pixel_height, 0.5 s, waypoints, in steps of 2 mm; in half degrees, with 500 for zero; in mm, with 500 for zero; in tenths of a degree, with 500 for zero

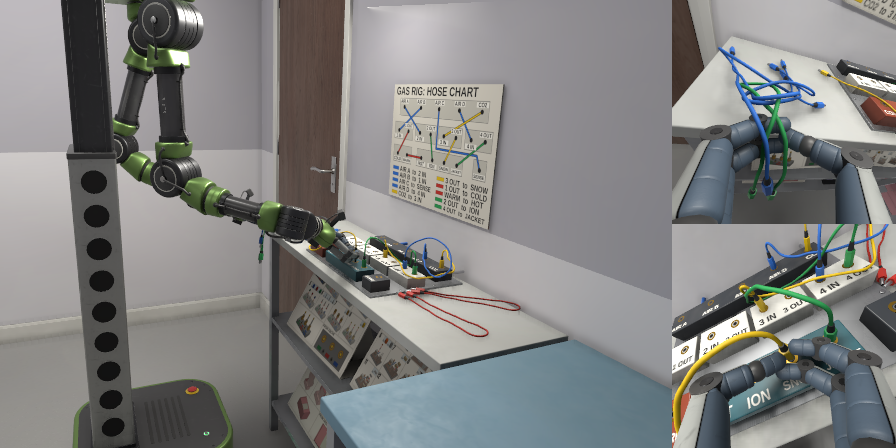R 67 428 1375, 77 59 24, 13 23 -97, 0, tips 0 -7 128, 12 13 133, -12 -2 127. L -202 444 1737, 89 40 22, 32 -19 -93, 0, tips 0 4 129, 12 -2 131, -12 -3 130. Base. Camera 1334, 1 24 97, 100 -3 0

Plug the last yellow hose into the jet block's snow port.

R352254452495500519500t500517486i500479487m500492494 L272224445t500494496i500506497m500505497 B500500500
